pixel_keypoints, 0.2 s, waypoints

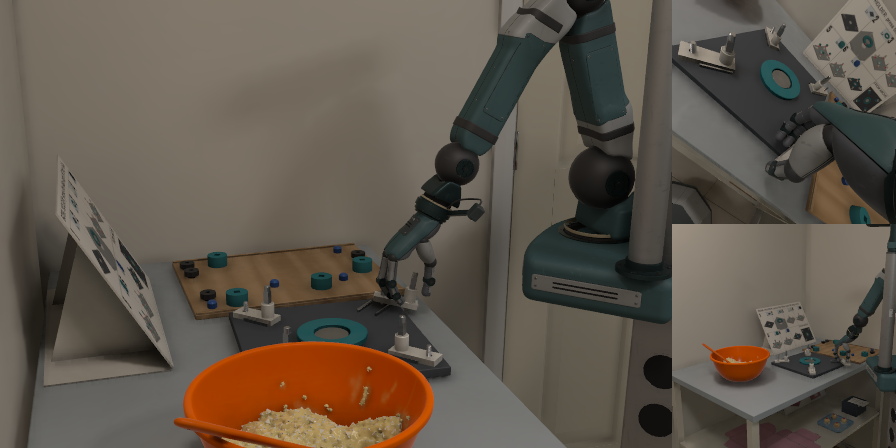R 133 120 1547, 14 94 32, -95 22 -21, 35, tips 15 22 124, 24 72 125, 6 72 125. Base. Camera 606, 0 -96 -28

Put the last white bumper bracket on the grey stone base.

R563501516588590514556601516t500500500i500500500m500500500 B500500500
